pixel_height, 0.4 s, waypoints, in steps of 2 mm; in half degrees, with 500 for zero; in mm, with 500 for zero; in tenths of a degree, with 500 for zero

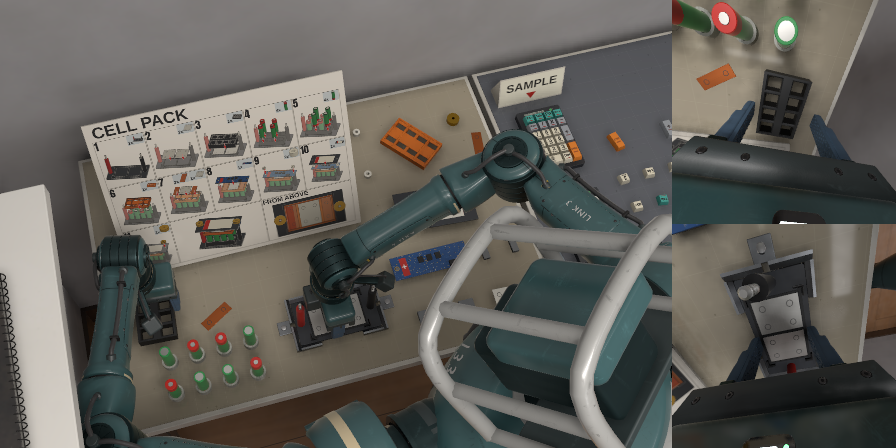R 14 1324 480, 0 100 -1, 27 -1 -96, 63. L -291 1296 476, -1 100 -1, -98 -1 -20, 78. Base. Camera 2144, 1 90 44, 100 -2 0

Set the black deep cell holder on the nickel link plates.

R331308415500501500500 L150307420 B500500500
